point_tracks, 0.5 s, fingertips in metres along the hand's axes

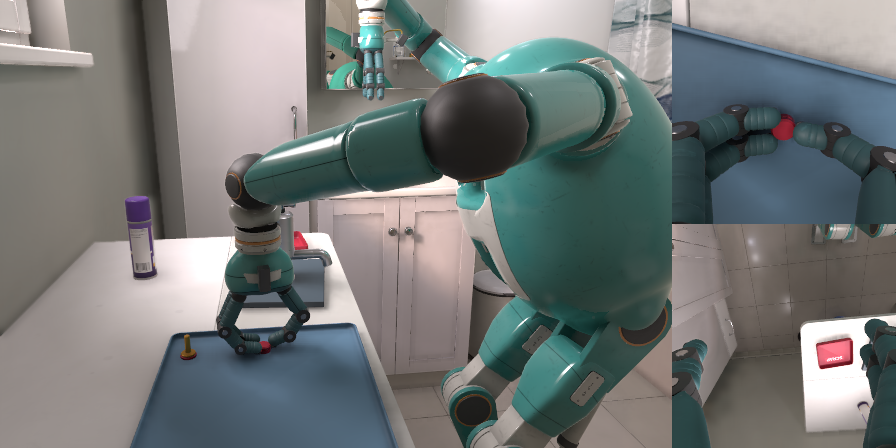R 82 -311 1249, 0 96 28, 9 27 -96, 126, tips 0 -75 146, 12 74 147, -12 74 147. L -100 172 733, 1 96 28, 95 -9 28, 10, tips 0 16 129, 12 -11 130, -12 -12 130. Base. Camera 374, 0 -96 -28
0: (370.5, 37.4, 1.216)
1: (365.4, 90.1, 1.319)
2: (374.6, 92.3, 1.179)
3 thumb: (0.000, -0.075, 0.146)
4 index: (0.012, 0.074, 0.147)
5 middle: (-0.012, 0.074, 0.147)
10: (258.5, 265.8, 0.699)
11: (273.4, 345.3, 0.737)
12: (252.1, 348.7, 0.728)
13 thumb: (0.000, 0.016, 0.129)
14 index: (0.012, -0.011, 0.130)
15 middle: (-0.012, -0.012, 0.130)
base: (0.000, 0.000, 0.000)

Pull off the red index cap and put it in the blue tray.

0: (370.4, 37.4, 1.216)
1: (365.3, 90.1, 1.319)
2: (374.6, 92.4, 1.179)
10: (258.6, 266.5, 0.699)
11: (280.9, 344.8, 0.740)
12: (244.7, 350.6, 0.726)
13 thumb: (0.000, 0.025, 0.129)
14 index: (0.012, -0.023, 0.130)
15 middle: (-0.012, -0.023, 0.130)
